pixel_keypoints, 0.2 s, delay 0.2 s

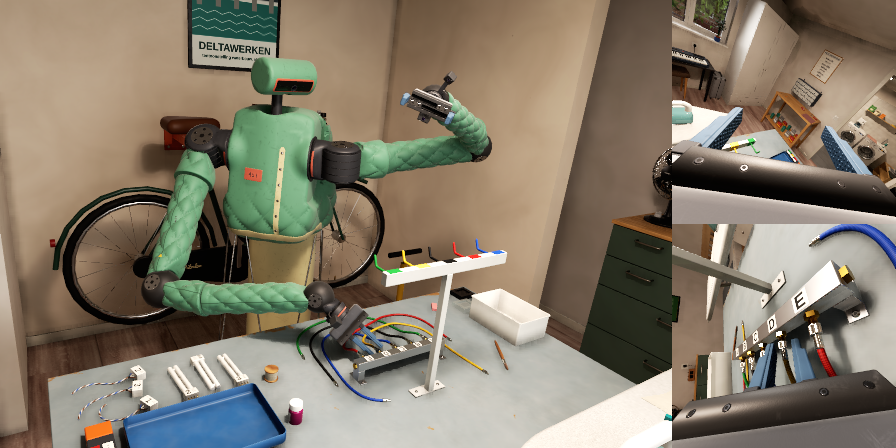R 106 341 1350, 74 67 -7, -67 73 -14, 22. L 226 -287 1239, -27 35 -90, -90 -42 11, 110. Camera 784, 8 -95 -31

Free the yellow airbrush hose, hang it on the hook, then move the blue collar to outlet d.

R506643500542681499536692501 L593320500565314500612345500
